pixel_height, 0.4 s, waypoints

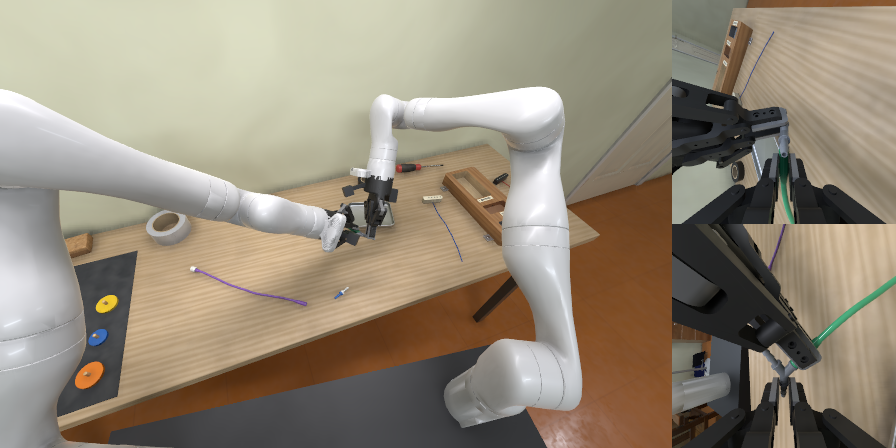R 98 593 486, -13 79 -60, -19 57 80, 10. L 41 593 483, 60 68 42, -37 70 -61, 10. Camera 702, 0 76 65, 100 0 0

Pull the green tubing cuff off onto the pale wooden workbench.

R372229108497499501490 L346227108502498500490
